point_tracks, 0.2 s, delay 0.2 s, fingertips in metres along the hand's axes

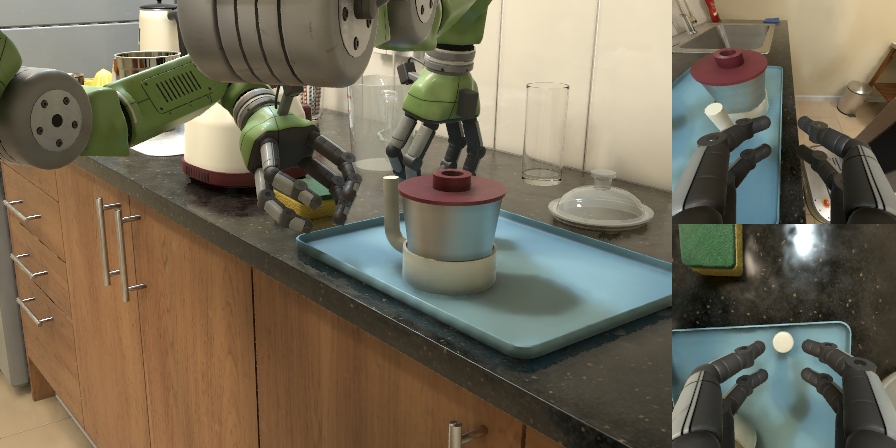R 122 -53 1059, -8 90 44, 84 -18 52, 40, tips 18 -28 146, 18 28 146, -18 28 146, -18 -27 146. L -12 -19 920, 49 69 -53, -83 18 -53, 29, tips 19 22 147, 18 -23 146, -18 -22 147, -18 23 146. Base. Camera 333, -1 -95 -30
0: (443.3, 91.2, 1.007)
1: (411.8, 185.4, 1.044)
2: (448.2, 178.3, 1.074)
3 thumb: (0.018, -0.028, 0.146)
4 index: (0.018, 0.028, 0.146)
5 middle: (-0.018, 0.028, 0.146)
6 ring: (-0.018, -0.027, 0.146)
10: (274.9, 136.6, 0.983)
11: (305.3, 209.5, 0.907)
12: (342.3, 201.8, 0.933)
13 thumb: (0.019, 0.022, 0.147)
14 index: (0.018, -0.023, 0.146)
15 middle: (-0.018, -0.022, 0.147)
16 ring: (-0.018, 0.023, 0.146)
base: (0.000, 0.000, 0.000)

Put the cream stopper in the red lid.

0: (442.4, 120.9, 1.018)
1: (411.2, 213.0, 1.054)
2: (447.2, 205.3, 1.085)
3 thumb: (0.018, -0.027, 0.147)
4 index: (0.018, 0.028, 0.147)
6 ring: (-0.018, -0.027, 0.147)
10: (275.0, 136.7, 0.983)
11: (305.1, 209.7, 0.907)
12: (342.5, 202.0, 0.933)
13 thumb: (0.019, 0.022, 0.146)
14 index: (0.018, -0.023, 0.147)
15 middle: (-0.018, -0.022, 0.146)
